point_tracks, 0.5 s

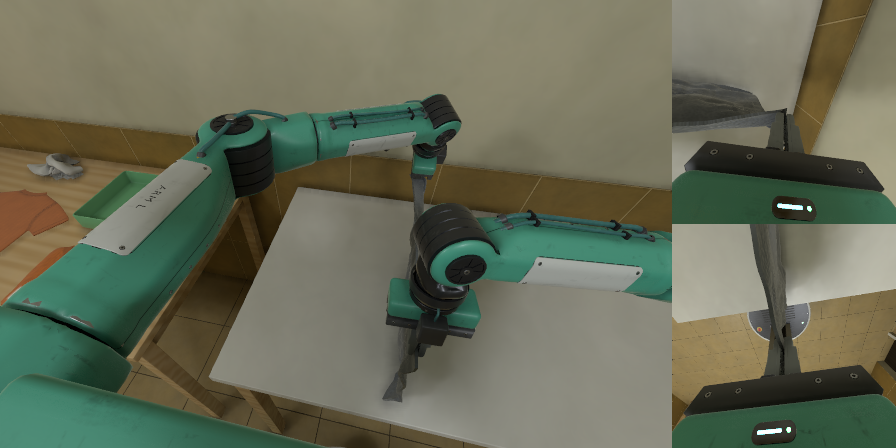R 124 188 452, -2 80 60, 98 12 -13, 3. L 209 -131 757, 8 32 94, 17 -94 30, 3. Base. Head 12 46. Camera 1543, 0 -69 -72
0: (432.9, 294.4, 0.379)
1: (407.9, 343.8, 0.453)
2: (423.2, 346.5, 0.450)
10: (425.8, 145.6, 0.644)
11: (416.4, 168.0, 0.760)
12: (415.7, 176.0, 0.753)
base: (0.000, 0.000, 0.000)
head: (0.202, 0.801)

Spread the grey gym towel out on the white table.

0: (385.9, 300.3, 0.415)
1: (369.4, 344.7, 0.490)
2: (383.6, 347.3, 0.487)
10: (396.8, 155.6, 0.681)
11: (392.1, 176.3, 0.798)
12: (391.1, 184.1, 0.790)
head: (0.200, 0.801)
